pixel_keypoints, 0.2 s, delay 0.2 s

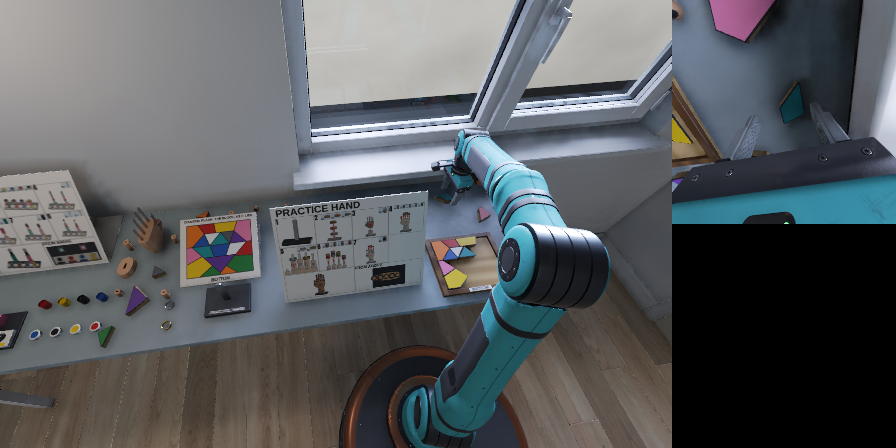R 403 -107 1118, 0 58 82, -20 -80 56, 71. Camera 898, 1 -58 -82

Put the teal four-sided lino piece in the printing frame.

R621425517615474516606446516
